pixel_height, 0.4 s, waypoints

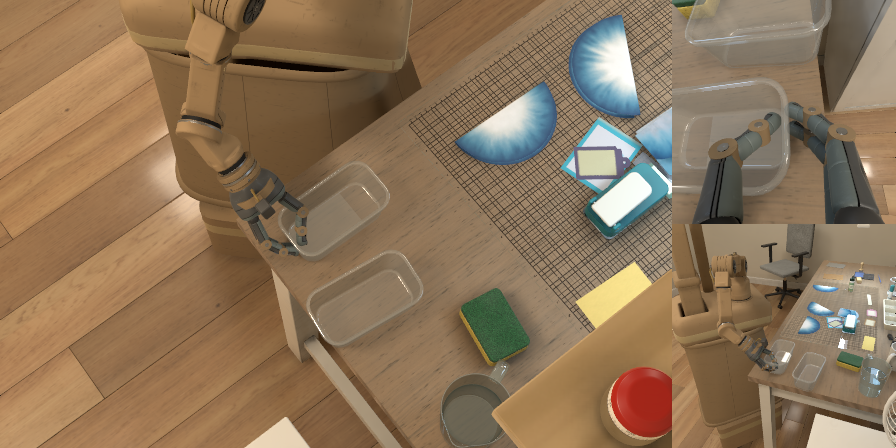R -81 1533 536, 54 66 -53, -78 16 -60, 3, tips 0 -9 122, 10 7 123, -10 8 123. Camera 1580, -1 94 35, 100 1 0

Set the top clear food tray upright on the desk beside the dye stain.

R294242047500500500527t500487500i500515500m500513500
